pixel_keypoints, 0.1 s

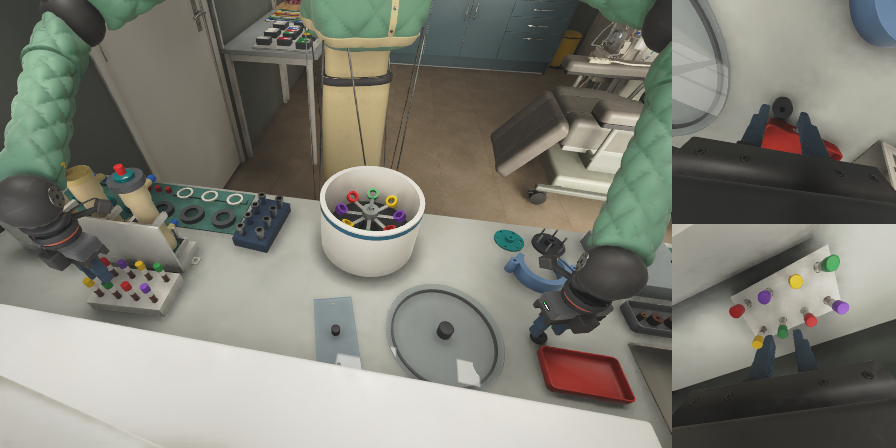R -502 108 656, 0 69 72, 95 22 -22, 26. L 447 224 656, -1 69 72, 100 -6 7, 40. Base. Camera 1429, 1 -70 -72

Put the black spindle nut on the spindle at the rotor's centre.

R228518500 L737615508720656506693659506 B500500500
